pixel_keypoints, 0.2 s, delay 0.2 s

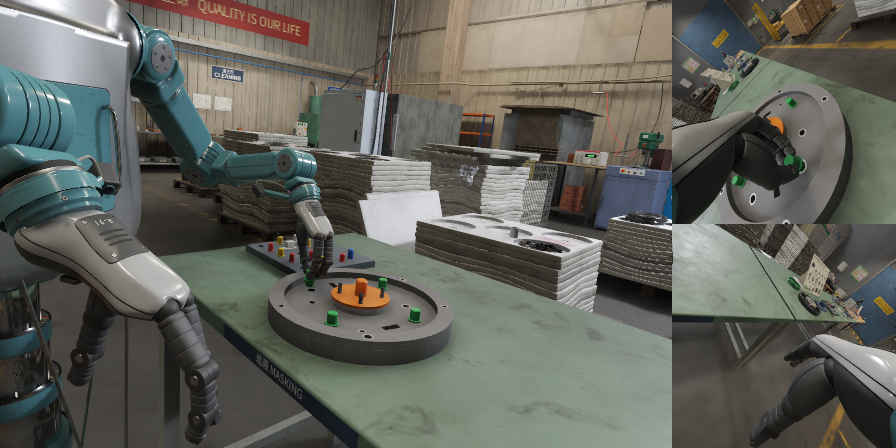R -148 126 323, -9 97 21, 94 15 -31, 96, tips 15 -12 123, 21 106 124, 4 106 125. L -49 92 852, -9 97 21, -63 -22 75, 10, tips 15 -33 124, 24 -59 125, 6 -57 126. Base. Camera 342, 9 -97 -21

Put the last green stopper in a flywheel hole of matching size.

R303519500 L480488501473574497479579506t501491497i499505498m500505498 B500500500
